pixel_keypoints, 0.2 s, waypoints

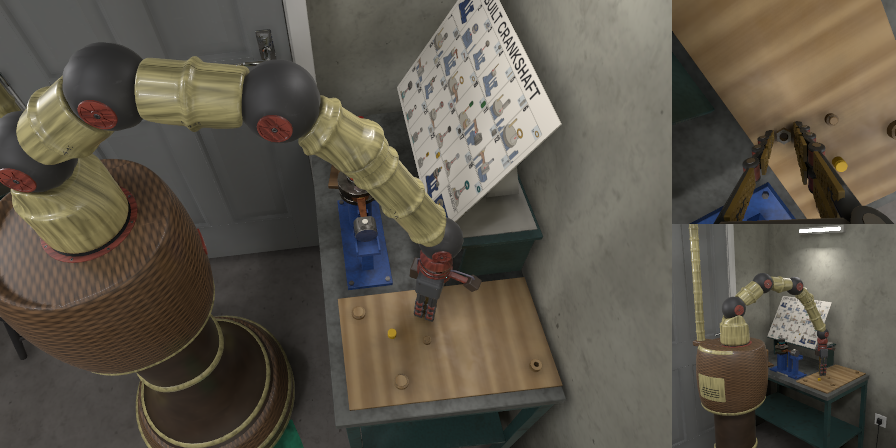R 211 186 1155, 6 57 82, -40 77 -51, 32. Base. Camera 1096, -7 -57 -82

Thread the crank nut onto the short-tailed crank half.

R595581501594602502585634499 B501500500
